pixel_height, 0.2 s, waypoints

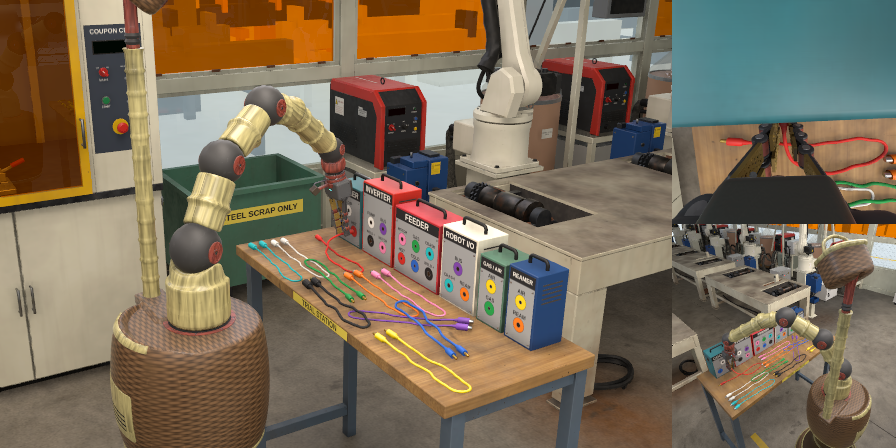R 34 893 2460, 16 98 10, 50 0 -86, 14. Base. Camera 958, 0 34 94, 100 -1 0

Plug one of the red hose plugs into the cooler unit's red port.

R347225072503500497486 B500500500
